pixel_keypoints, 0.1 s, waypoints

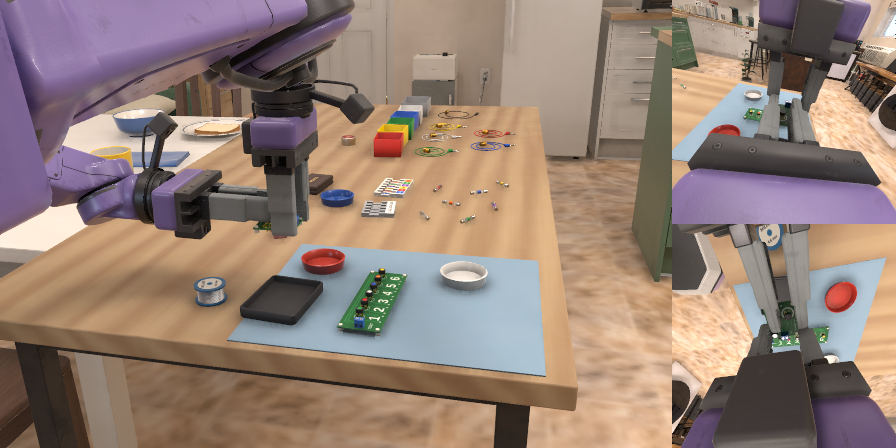R -53 -7 757, 3 94 35, 23 -35 91, 39. L -82 -22 768, 97 8 -21, -22 36 -91, 17. Camera 376, -3 -93 -36

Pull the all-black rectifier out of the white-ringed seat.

R447337499447500507459480492 L336458500428474510432465490
